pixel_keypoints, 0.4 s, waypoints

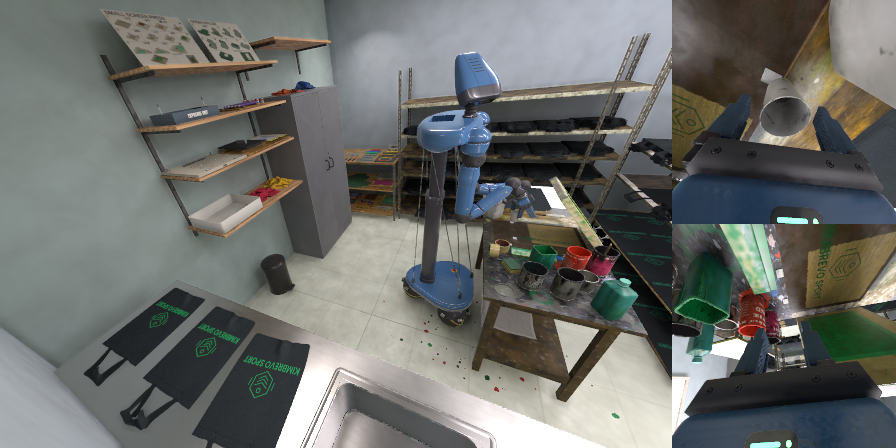R 1168 -64 1446, 63 76 16, 44 -52 73, 46. L 1347 -81 1817, 13 84 52, 11 -53 84, 88. Base. Camera 1116, -13 -84 -52

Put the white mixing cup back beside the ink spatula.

R683459500 L682461500675478493680486507 B500500500
